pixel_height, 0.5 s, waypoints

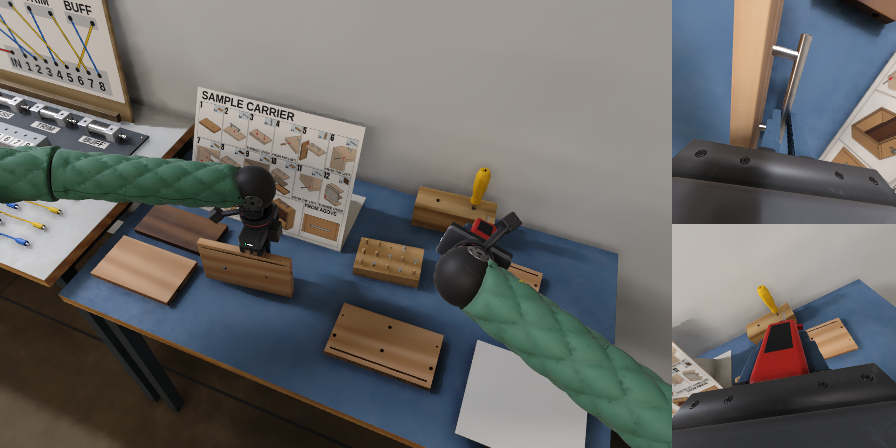R 263 687 552, 37 52 77, 85 16 -51, 42. L -159 868 640, 0 100 -4, 25 4 97, 11. Base. Camera 931, 0 76 65, 100 0 0

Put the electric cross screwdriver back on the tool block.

R466199256449526541490 L263256063500500500489 B500500500
